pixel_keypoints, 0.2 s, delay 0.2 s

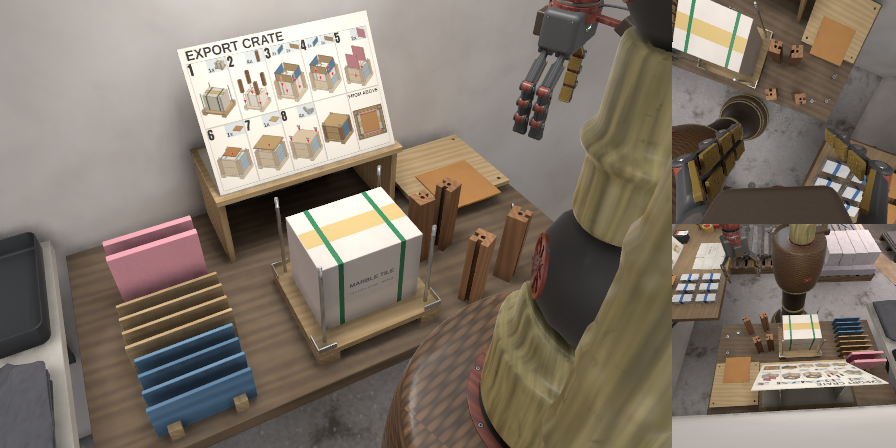R 343 -177 883, 3 74 67, 66 -52 54, 122. Base. Camera 917, -3 -74 -67

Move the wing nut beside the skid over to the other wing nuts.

R640263563622382568636338550 B500500500
